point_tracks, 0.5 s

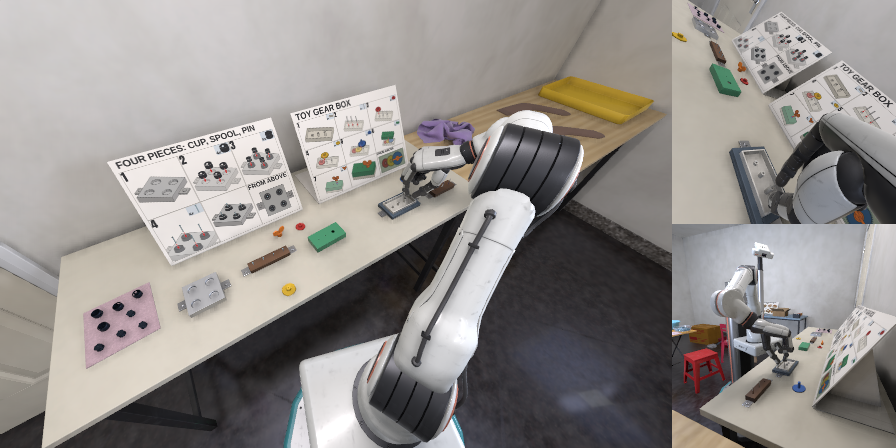R 255 -106 847, -20 56 80, -94 -33 0, 0, tips 21 52 176, 22 82 178, 9 62 105, -14 57 94, -30 56 84. Base. Head -15 49. Camera 621, 0 -66 -75
0: (428.8, 164.7, 0.750)
1: (413.8, 192.4, 0.847)
2: (408.2, 190.4, 0.847)
3: (0.021, 0.052, 0.176)
4: (0.022, 0.082, 0.178)
5: (0.009, 0.062, 0.105)
6: (-0.014, 0.057, 0.094)
7: (-0.030, 0.056, 0.084)
base: (0.000, 0.000, 0.000)
head: (-0.254, 0.850)

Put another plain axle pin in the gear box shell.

0: (437.0, 156.8, 0.741)
1: (422.1, 185.1, 0.840)
2: (416.4, 183.2, 0.841)
4: (0.022, 0.082, 0.179)
6: (-0.014, 0.057, 0.093)
